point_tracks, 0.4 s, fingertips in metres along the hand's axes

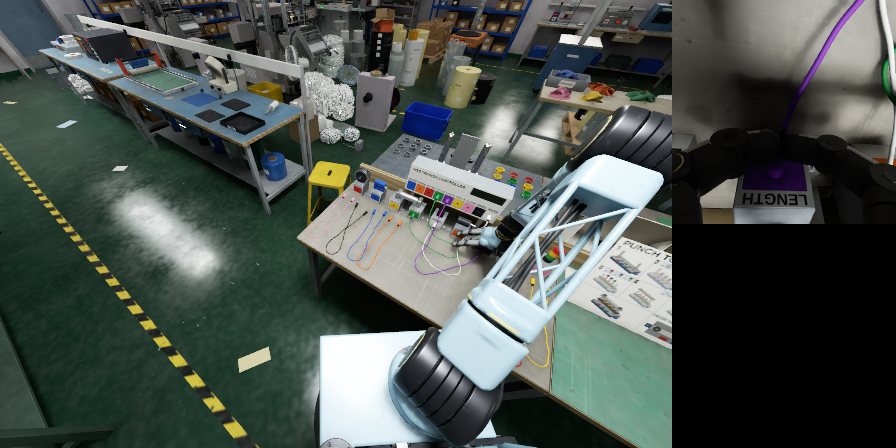R 666 122 1030, 8 47 88, -85 -43 30, 0, tips 0 -15 159, 30 111 167, 0 8 160, -30 112 167. Base. Camera 902, 0 -65 -76
0: (494.2, 238.9, 0.924)
1: (482.2, 250.4, 1.027)
2: (477.7, 248.4, 1.033)
3 thumb: (0.000, -0.015, 0.159)
4 index: (0.030, 0.111, 0.167)
5 middle: (0.000, 0.008, 0.160)
6 ring: (-0.030, 0.112, 0.167)
base: (0.000, 0.000, 0.000)

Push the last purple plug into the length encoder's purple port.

0: (494.0, 239.0, 0.924)
1: (483.2, 250.9, 1.026)
2: (476.5, 247.9, 1.034)
3 thumb: (0.000, -0.019, 0.158)
4 index: (0.030, 0.122, 0.159)
5 middle: (0.000, 0.016, 0.160)
6 ring: (-0.030, 0.123, 0.158)
